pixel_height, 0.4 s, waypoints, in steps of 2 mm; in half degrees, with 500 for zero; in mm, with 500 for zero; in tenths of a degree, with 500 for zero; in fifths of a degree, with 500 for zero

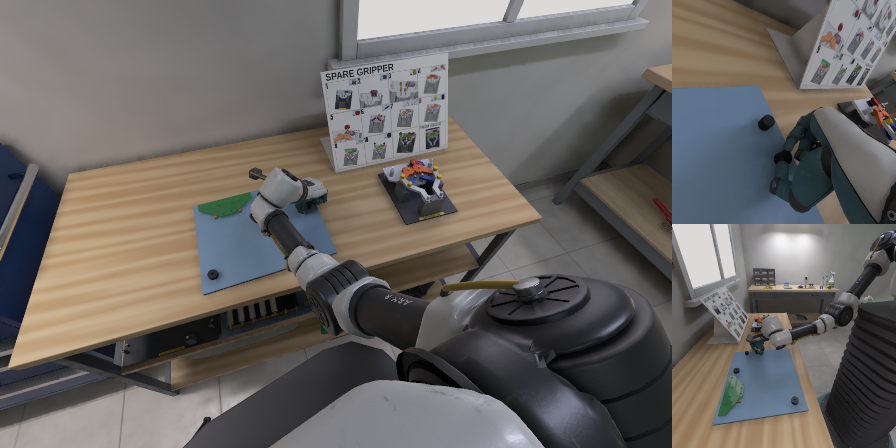R -77 682 572, 2 100 4, 52 -4 86, 5, tips 18 32 105, 18 60 107, 7 44 72, -10 40 64, -21 39 58. Base. Head -31 53. Camera 1494, 0 80 59, 100 -1 0

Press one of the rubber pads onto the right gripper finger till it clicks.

R308201414500500500495t501511496i502489496m500500496r500500496l500500496 B500500500 E500500
